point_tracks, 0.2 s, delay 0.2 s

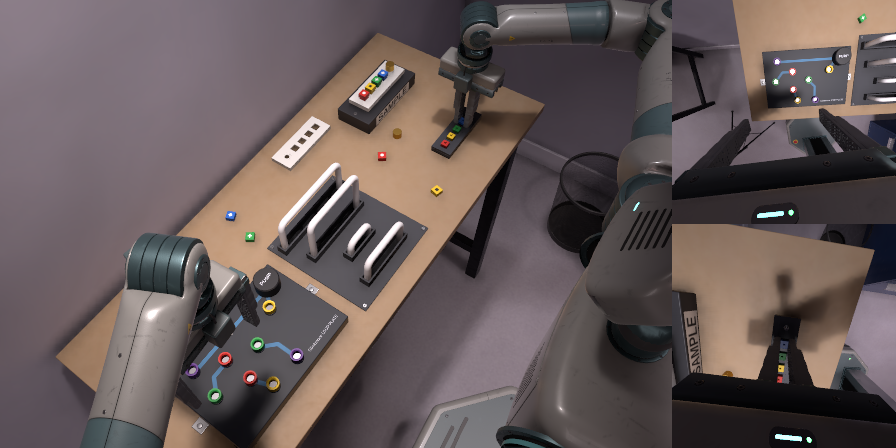R 291 -241 1365, 6 54 84, 80 47 -36, 14. L -161 188 843, 6 54 84, 52 -73 44, 128. Base. Camera 1065, -6 -54 -84
0: (469.0, 78.5, 1.265)
1: (455.8, 114.5, 1.372)
2: (468.9, 120.7, 1.359)
10: (200.0, 321.6, 0.742)
11: (251.5, 314.2, 0.875)
12: (188.0, 401.5, 0.810)
base: (0.000, 0.000, 0.000)

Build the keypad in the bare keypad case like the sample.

0: (469.3, 79.7, 1.268)
1: (458.5, 117.1, 1.372)
2: (466.3, 120.6, 1.365)
10: (199.9, 322.1, 0.742)
11: (251.5, 314.4, 0.875)
12: (188.1, 401.8, 0.810)
